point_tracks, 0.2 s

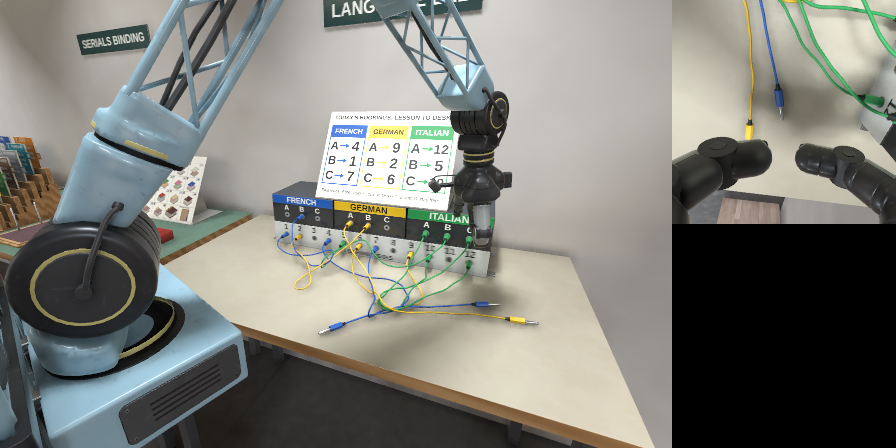R 325 33 766, 16 90 40, 21 -42 88, 16, tips 0 -21 158, 30 125 157, 0 18 160, -30 125 157. Base. Camera 501, -2 -93 -36
0: (476.9, 188.2, 0.718)
1: (477.5, 241.2, 0.750)
2: (474.9, 233.9, 0.782)
3: (0.000, -0.021, 0.158)
4: (0.030, 0.125, 0.157)
5: (0.000, 0.018, 0.160)
6: (-0.030, 0.125, 0.157)
base: (0.000, 0.000, 0.000)

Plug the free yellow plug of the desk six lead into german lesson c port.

0: (496.8, 207.1, 0.712)
1: (497.0, 260.7, 0.738)
2: (495.8, 253.1, 0.770)
4: (0.030, 0.124, 0.156)
6: (-0.030, 0.125, 0.156)
